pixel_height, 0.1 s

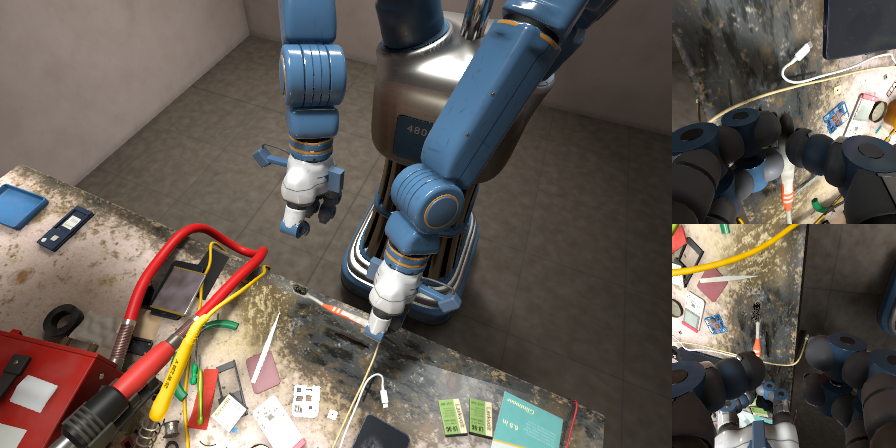R -50 466 344, -8 96 -28, 42 28 86, 24, tips 0 -24 108, 15 22 109, -15 23 110. L 62 558 212, -20 89 -41, -45 -46 -77, 1, tips 0 13 108, 15 -11 109, -15 -11 111. Camera 655, -2 81 58, 100 2 0

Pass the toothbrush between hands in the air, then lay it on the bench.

R298197196501500500499t500500500i500499500m500500500 L371318079521495491499t500498498i500502499m500503498
